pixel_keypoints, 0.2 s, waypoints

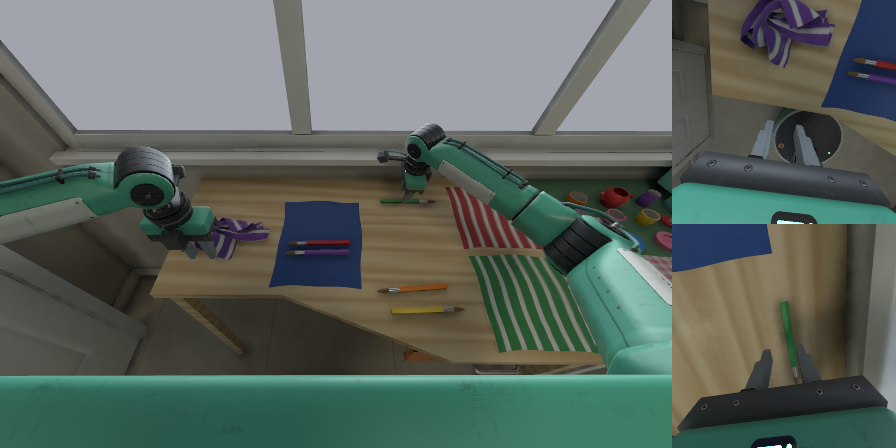R 212 -94 819, 0 48 88, 1 -88 48, 36. L -283 59 565, 0 62 79, 100 -1 0, 30. Base. Head 0 52. Camera 1395, 0 -61 -79

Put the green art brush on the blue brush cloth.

R580415520571463518569442517 L339486500378540500354541500 B500500500
